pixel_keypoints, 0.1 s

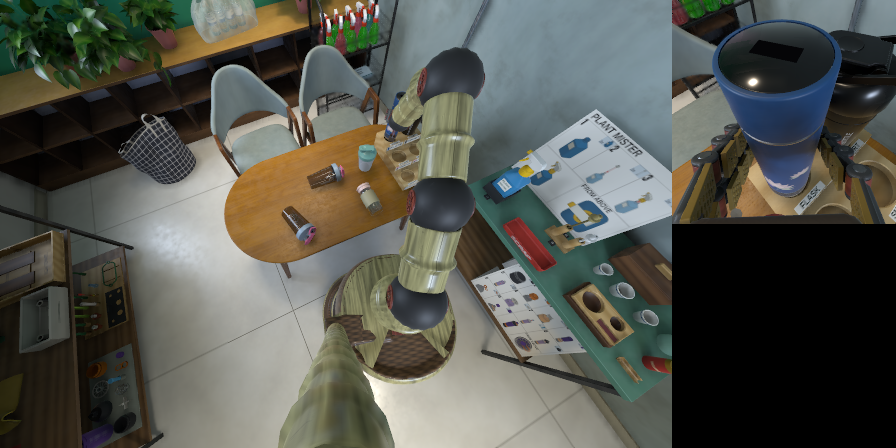R 287 -510 1059, 19 -46 86, 96 25 -7, 64. Camera 1058, 0 -36 -93

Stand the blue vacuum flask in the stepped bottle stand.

R561341503553336502567341502
